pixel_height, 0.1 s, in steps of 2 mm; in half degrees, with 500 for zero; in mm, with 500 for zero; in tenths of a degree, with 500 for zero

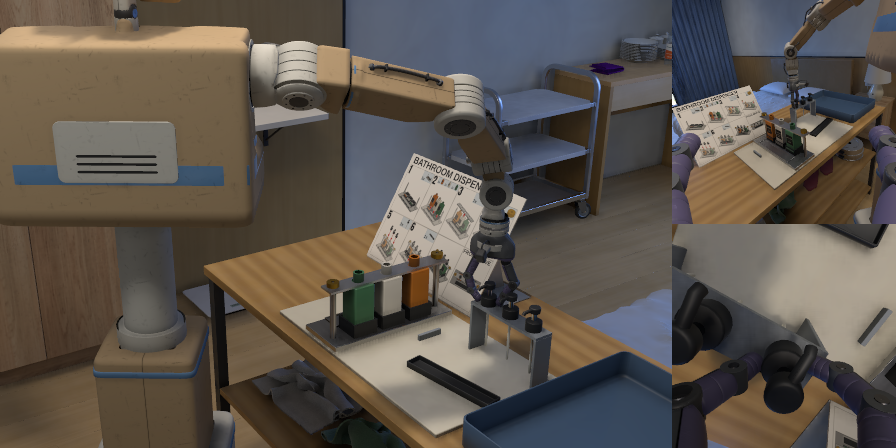R 317 824 1636, 0 100 0, -87 0 49, 31, tips 0 -24 146, 0 23 147. L -488 524 1802, 99 7 -15, -16 7 -99, 126, tips 0 75 146, 0 -74 147. Base. Camera 1784, 0 37 93, 100 0 0

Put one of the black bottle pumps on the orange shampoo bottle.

R488296480500500500482t500514495i500478492 L106135630 B500500500
